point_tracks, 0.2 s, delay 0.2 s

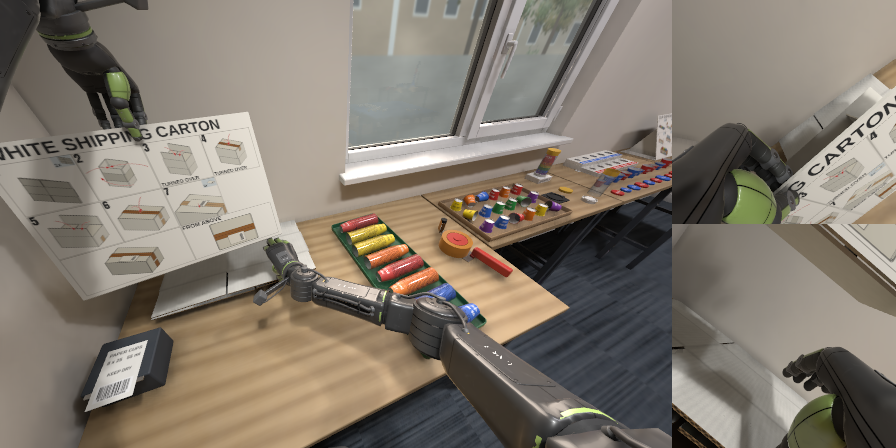R -200 123 721, -33 33 88, -45 -88 16, 96, tips 16 -17 120, 21 101 126, 4 103 125, -12 100 121, -28 100 105. L -373 -170 423, 11 92 38, 37 32 -87, 0, tips 15 -38 123, 20 -50 125, 4 -50 124, -12 -48 122, -27 -48 109. Base. Head -5 38. Camera 619, 0 -79 -61
0: (276.7, 253.4, 0.615)
1: (280.3, 277.8, 0.712)
2: (265.7, 245.2, 0.730)
3: (0.016, -0.017, 0.120)
4: (0.021, 0.101, 0.126)
5: (0.004, 0.103, 0.125)
6: (-0.012, 0.100, 0.121)
7: (-0.028, 0.100, 0.105)
10: (106.2, 56.7, 0.377)
11: (135.5, 132.9, 0.415)
12: (139.7, 133.2, 0.432)
13: (0.015, -0.038, 0.123)
14: (0.020, -0.050, 0.125)
15: (0.004, -0.050, 0.124)
16: (-0.012, -0.048, 0.122)
17: (-0.027, -0.048, 0.109)
base: (0.000, 0.000, 0.000)
head: (-0.082, 0.659)

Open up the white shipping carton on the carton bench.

0: (274.7, 243.1, 0.612)
1: (278.2, 267.8, 0.710)
2: (264.3, 237.1, 0.727)
3: (0.016, -0.003, 0.126)
4: (0.021, 0.100, 0.126)
6: (-0.012, 0.099, 0.121)
7: (-0.028, 0.099, 0.105)
10: (106.0, 56.4, 0.377)
11: (135.2, 132.6, 0.414)
12: (139.5, 133.0, 0.432)
13: (0.018, -0.070, 0.106)
14: (0.019, -0.025, 0.110)
15: (0.005, -0.045, 0.122)
16: (-0.012, -0.045, 0.121)
17: (-0.028, -0.049, 0.109)
head: (-0.083, 0.659)
